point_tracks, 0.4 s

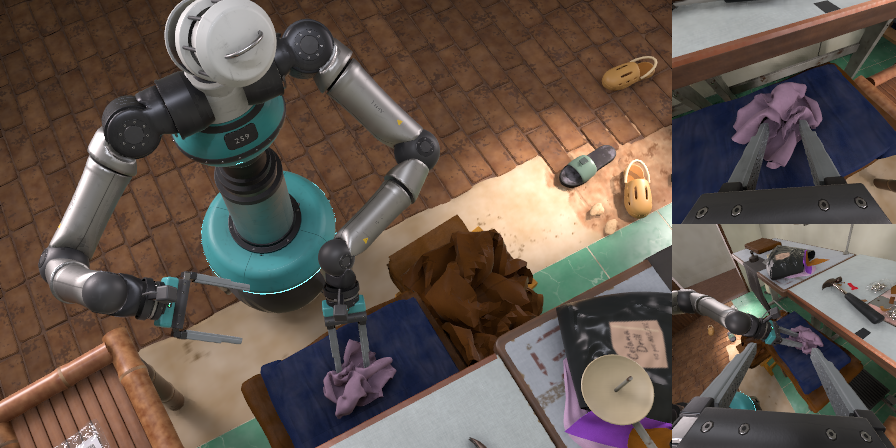R -169 155 1286, 87 20 45, -12 97 -19, 80. L 32 276 1469, 14 94 32, -99 15 -1, 44. Camera 2144, -7 -43 -90
0: (169.8, 301.9, 1.232)
1: (241.4, 283.8, 1.296)
2: (232.8, 341.5, 1.277)
10: (343.2, 308.3, 1.430)
11: (335.4, 365.4, 1.468)
12: (367.3, 360.6, 1.469)

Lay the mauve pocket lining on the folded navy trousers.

0: (169.9, 301.9, 1.232)
1: (241.5, 283.8, 1.296)
2: (232.9, 341.4, 1.277)
10: (341.8, 298.2, 1.399)
11: (333.8, 356.8, 1.438)
12: (366.4, 351.9, 1.438)
